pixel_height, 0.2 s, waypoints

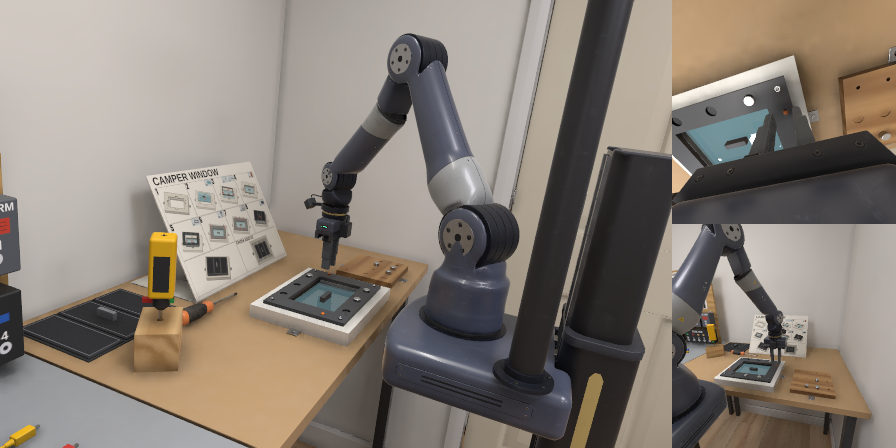R 27 410 1183, 0 100 0, 39 0 92, 26. Base. Camera 481, 3 25 97, 99 -11 0

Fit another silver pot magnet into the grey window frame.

R344260070500500499500
